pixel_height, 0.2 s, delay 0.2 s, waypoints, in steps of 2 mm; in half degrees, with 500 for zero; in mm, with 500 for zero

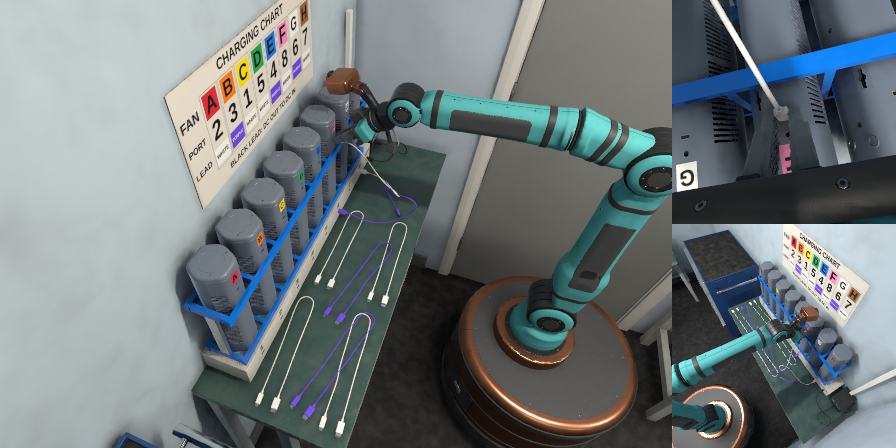R 10 727 952, -72 64 28, -37 0 -93, 11. Camera 1833, 0 75 66, 100 0 0

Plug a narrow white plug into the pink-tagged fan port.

R339137553500499500515
